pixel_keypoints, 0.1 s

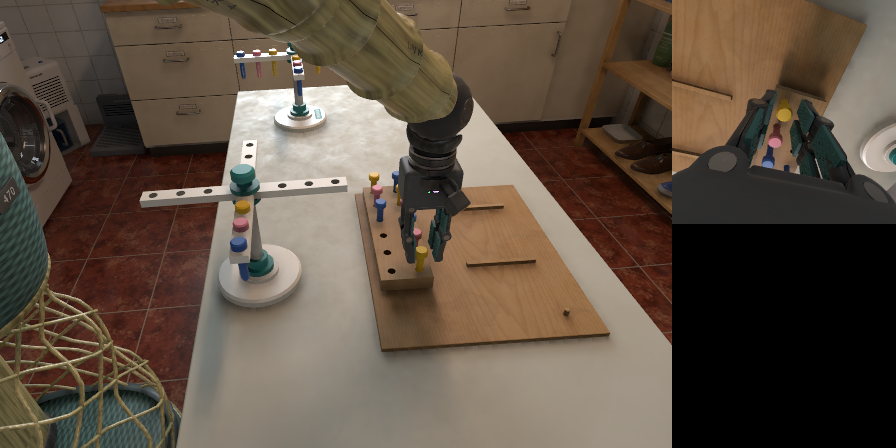R 136 31 744, 3 79 62, -100 6 -3, 30. Base. Camera 573, -2 -79 -62

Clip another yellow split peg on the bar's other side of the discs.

R592432500591528499579529501 B500500500
